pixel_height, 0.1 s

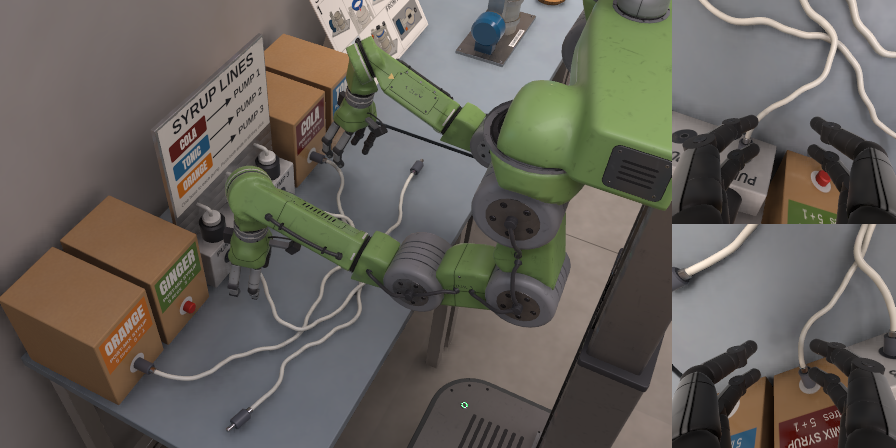R 26 1112 1247, -14 99 3, -75 -8 -66, 58, tips 19 -37 147, 18 37 147, -18 37 147, -18 -37 146. L -164 1111 888, -9 99 10, -19 8 -98, 57, tips 18 36 146, 18 -37 146, -18 -37 146, -18 37 147. Base. Camera 1198, 0 74 68, 100 0 0

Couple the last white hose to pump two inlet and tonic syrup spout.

R359151084502526509501t500500500i500501500m500501500r500500500 L249292085502477505501t500500500i500500500m500500500r500500500 B500500500
